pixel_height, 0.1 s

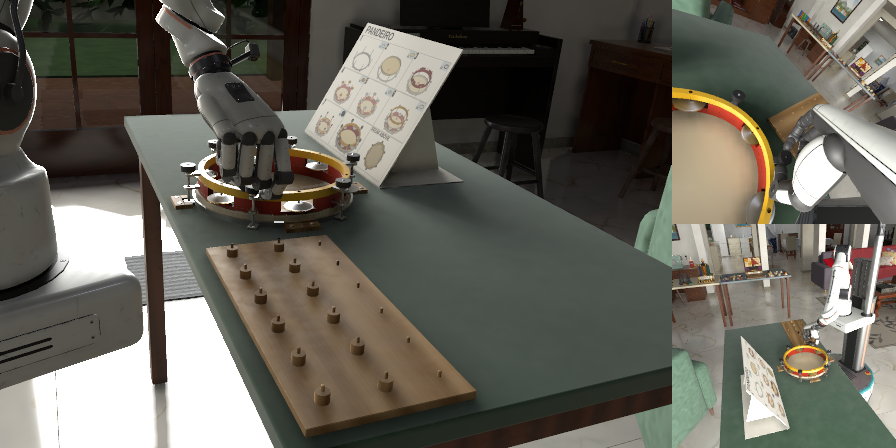R -109 371 994, -1 100 0, 72 0 -70, 15, tips 25 41 154, 25 92 156, 9 63 96, -14 58 85, -31 57 77. Base. Camera 426, 2 38 92, 100 -6 0

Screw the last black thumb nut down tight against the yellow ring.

R253196056500447499499t499501500i500500500m500499508r500500503l501499506 B500500500
